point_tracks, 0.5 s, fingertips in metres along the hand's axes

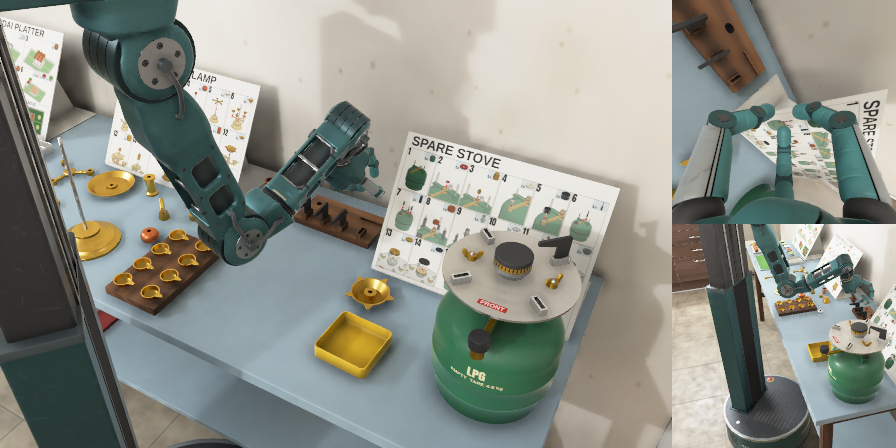R 70 -84 1327, 49 26 83, 86 -33 -40, 26, tips 0 -22 152, 18 10 152, -18 10 152. Base. Camera 928, 0 -80 -61
0: (341.2, 161.7, 1.227)
1: (359.5, 185.6, 1.336)
2: (379.2, 177.7, 1.318)
3 thumb: (0.000, -0.022, 0.152)
4 index: (0.018, 0.010, 0.152)
5 middle: (-0.018, 0.010, 0.152)
base: (0.000, 0.000, 0.000)

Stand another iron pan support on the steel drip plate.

0: (338.7, 154.8, 1.310)
1: (338.1, 192.3, 1.409)
2: (357.6, 195.5, 1.394)
3 thumb: (0.000, -0.022, 0.153)
4 index: (0.018, 0.011, 0.152)
5 middle: (-0.017, 0.011, 0.152)
